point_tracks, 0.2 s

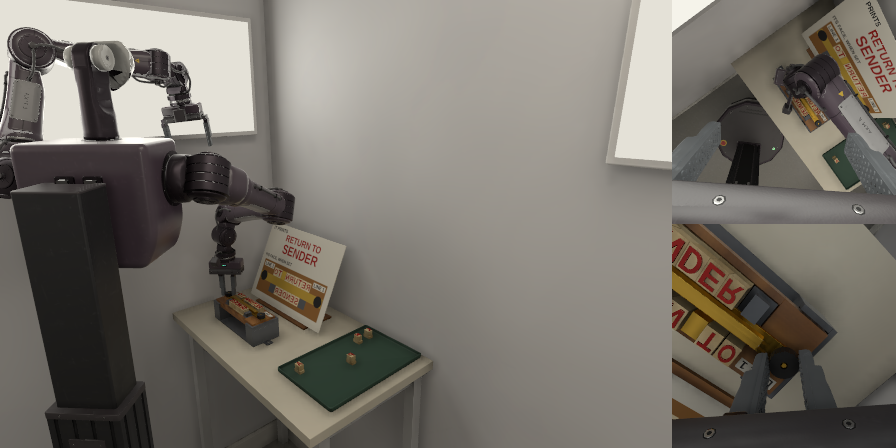R -380 239 1522, 1 96 27, -100 -1 6, 26. L -456 -250 1347, 11 91 39, 99 -12 0, 110. Base. Camera 738, -1 -96 -28
0: (225.0, 258.6, 1.490)
1: (234.1, 290.6, 1.521)
2: (221.4, 290.3, 1.523)
10: (180.2, 104.1, 1.300)
11: (210.2, 140.8, 1.347)
12: (169.0, 145.6, 1.347)
base: (0.000, 0.000, 0.000)

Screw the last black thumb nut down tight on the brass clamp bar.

0: (225.1, 258.8, 1.491)
1: (236.0, 290.8, 1.521)
2: (219.5, 290.5, 1.525)
10: (180.3, 104.1, 1.301)
11: (210.3, 140.9, 1.348)
12: (169.1, 145.6, 1.348)
